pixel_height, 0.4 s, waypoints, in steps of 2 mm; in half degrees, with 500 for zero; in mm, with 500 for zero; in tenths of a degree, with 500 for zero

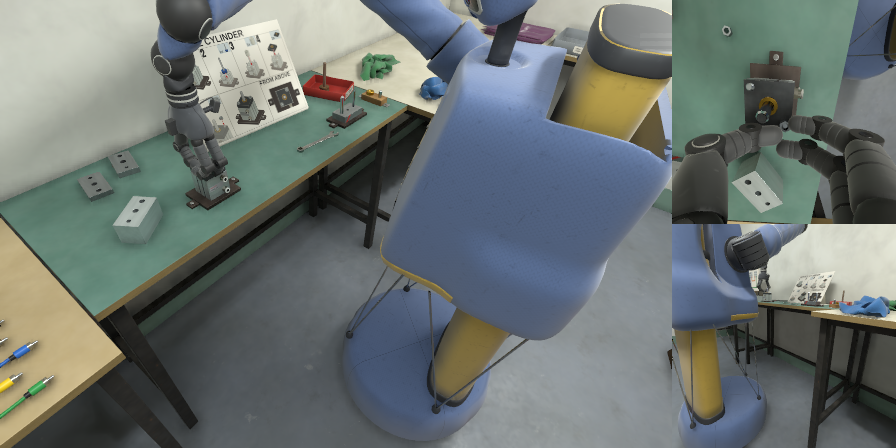R -301 527 716, -1 100 0, 79 1 -61, 0, tips 0 -13 159, 15 14 161, -15 2 155. Base. Camera 1420, 3 69 72, 100 -4 0

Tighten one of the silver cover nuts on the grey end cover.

R201171446499547500500t500499500i500501500m500500500 B500500500
